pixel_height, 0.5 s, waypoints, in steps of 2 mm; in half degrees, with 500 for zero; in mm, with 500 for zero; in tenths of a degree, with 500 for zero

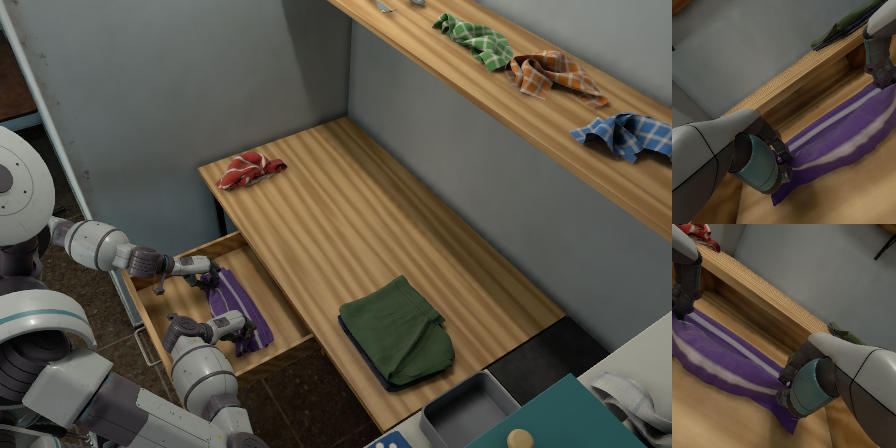R -262 1466 951, 22 96 15, 78 -27 56, 0, tips 23 51 151, 31 71 154, 6 71 154. L -389 1467 1157, 24 96 13, -85 28 -45, 0, tips 24 -50 152, 32 -71 154, 6 -69 153. Base. Camera 2212, 2 71 70, 100 -2 0

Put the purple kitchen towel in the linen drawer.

R237338371487500519500t502524490i498482493m500492497 L206285370489500521500t501476490i498518492m501507496 B500500500
